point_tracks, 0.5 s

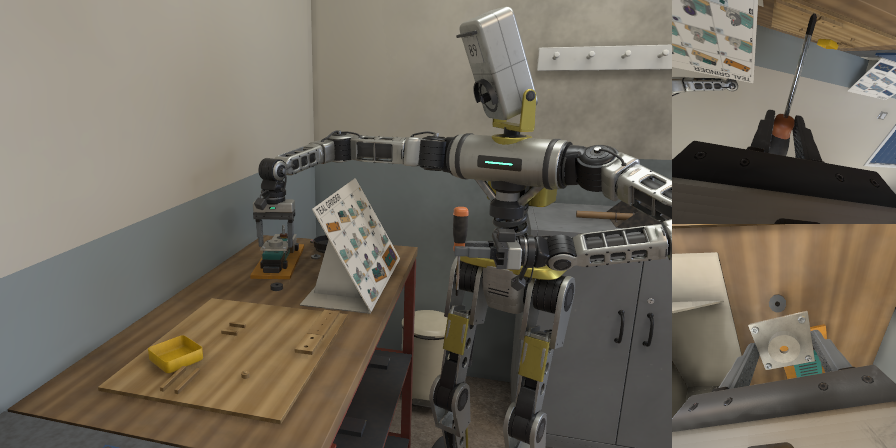R -171 52 1515, 1 96 27, -100 -1 9, 73. L 270 54 1163, -99 -4 16, -16 27 -95, 26. Base. Camera 584, -1 -96 -27
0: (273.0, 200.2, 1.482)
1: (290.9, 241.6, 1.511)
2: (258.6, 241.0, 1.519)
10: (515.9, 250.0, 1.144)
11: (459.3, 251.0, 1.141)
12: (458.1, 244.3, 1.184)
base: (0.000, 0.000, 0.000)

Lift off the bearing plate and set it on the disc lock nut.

0: (273.5, 234.2, 1.470)
1: (289.7, 275.3, 1.499)
2: (260.5, 274.5, 1.506)
10: (515.9, 250.0, 1.144)
11: (459.0, 249.0, 1.153)
12: (458.5, 246.0, 1.172)
